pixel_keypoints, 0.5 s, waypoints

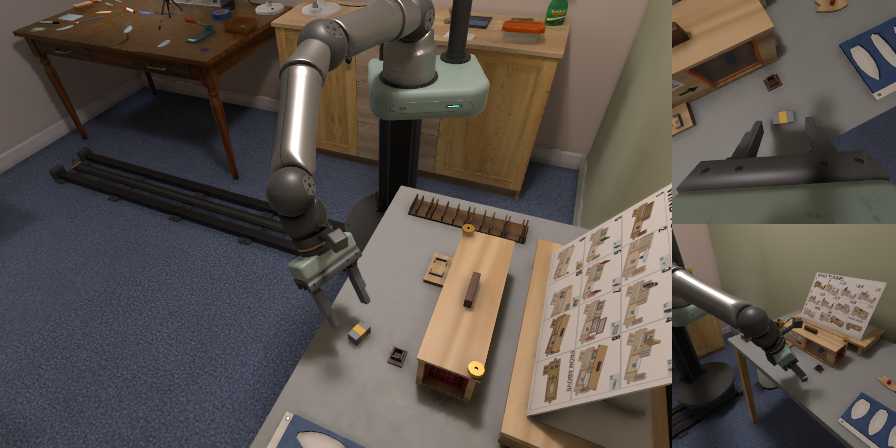R 21 144 740, 41 87 27, -74 49 -46, 60. Base. Camera 671, -6 -73 -68

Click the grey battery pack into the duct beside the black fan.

R477536497524602503493646498 B500500500
